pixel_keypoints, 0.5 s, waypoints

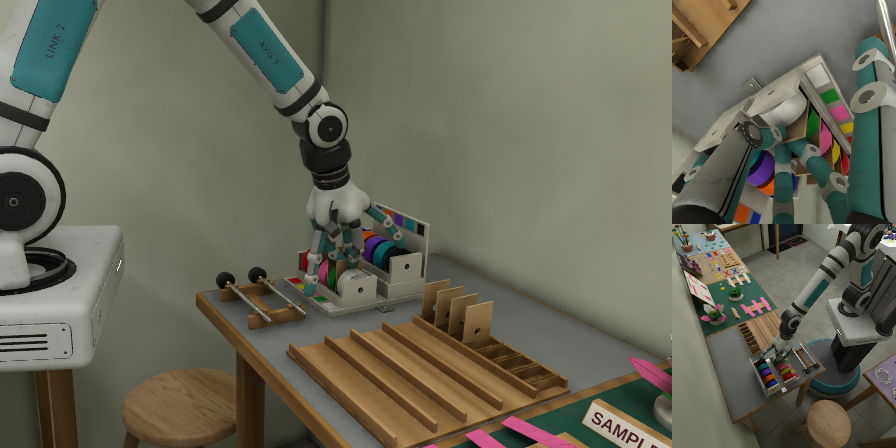R 22 58 1118, 19 85 50, -53 -34 78, 5, tips 0 -10 147, 99 -32 140, 7 8 148, -7 8 149, -89 -28 145. Base. Camera 448, 4 -96 -28

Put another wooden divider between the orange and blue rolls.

R499451497518548494507537501t500494500i508497494m502504500r498504499l482494490 B500500500
